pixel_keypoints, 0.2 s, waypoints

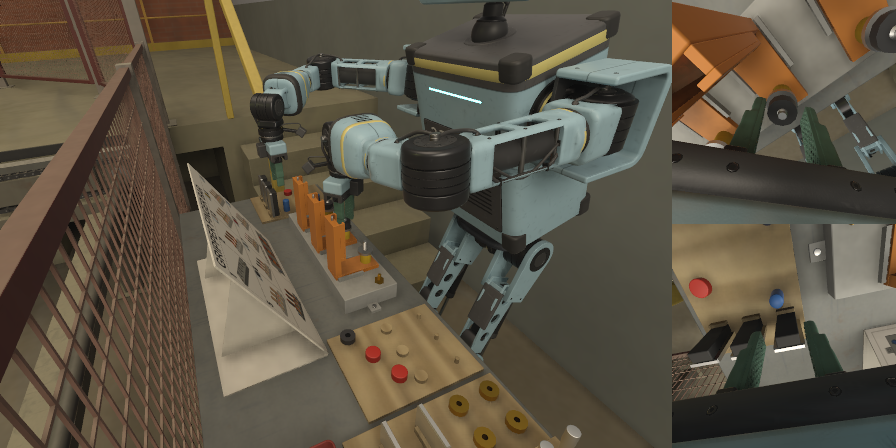R -172 -134 1058, 5 85 52, 41 46 -79, 42. L 22 -14 883, 5 85 52, 48 -48 73, 38. Base. Camera 546, -4 -85 -52

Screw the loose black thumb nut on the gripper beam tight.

R436372500439426500444437500 L506424500507481503509500496 B500500500
